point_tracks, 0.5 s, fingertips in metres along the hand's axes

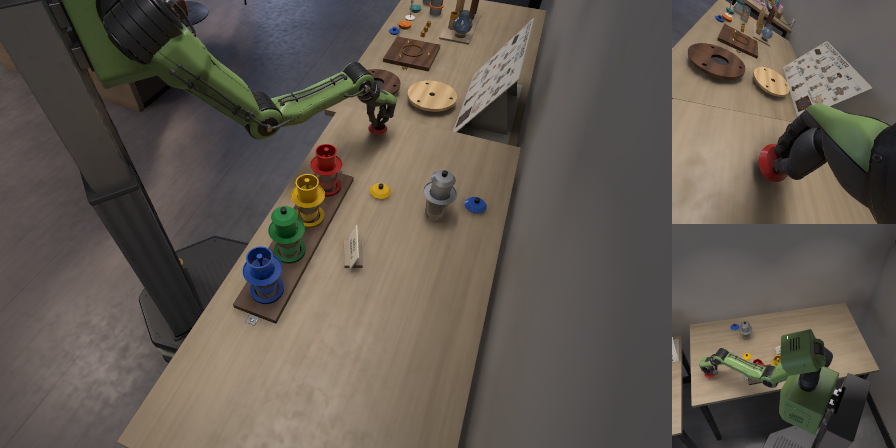R 130 -317 1356, 0 64 77, 79 -48 39, 6, tips 15 34 124, 23 54 125, 7 57 125, -10 41 59. Base. Camera 900, 0 -64 -77
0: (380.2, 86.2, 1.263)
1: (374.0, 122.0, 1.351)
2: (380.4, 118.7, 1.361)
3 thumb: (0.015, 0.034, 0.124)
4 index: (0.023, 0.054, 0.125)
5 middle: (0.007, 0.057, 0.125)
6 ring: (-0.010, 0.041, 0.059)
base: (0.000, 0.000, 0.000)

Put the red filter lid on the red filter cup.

0: (373.7, 91.0, 1.223)
1: (368.6, 126.9, 1.312)
2: (373.9, 124.5, 1.319)
3 thumb: (0.016, 0.039, 0.122)
4 index: (0.023, 0.053, 0.125)
5 middle: (0.007, 0.055, 0.124)
6 ring: (-0.010, 0.042, 0.058)
